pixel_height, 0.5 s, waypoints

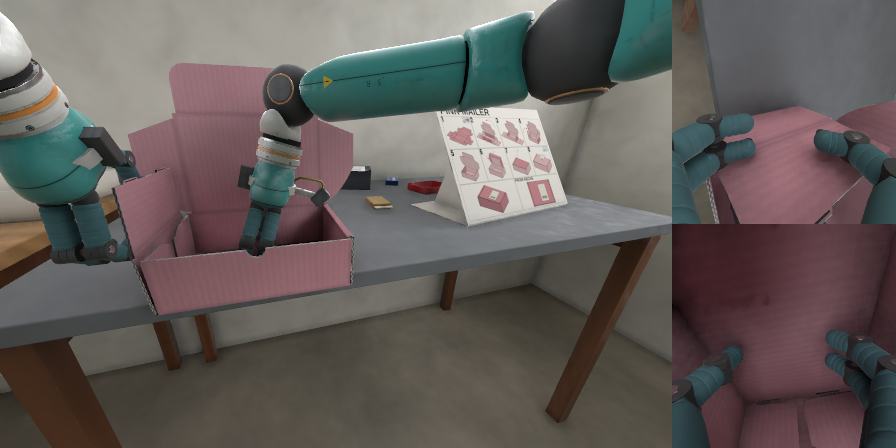R -123 182 339, -27 96 -8, 13 -4 -99, 75, tips 0 -46 145, 12 45 147, -12 46 147. L -251 107 279, -14 81 57, -20 -59 78, 47, tips 0 33 129, 12 -32 131, -12 -31 130. Base. Camera 204, 0 36 93, 100 0 0

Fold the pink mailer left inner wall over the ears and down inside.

R258262009501500500503t500496500i500501501m500500500 L137228089500511500501t500500500i500500500m500499500 B501500500
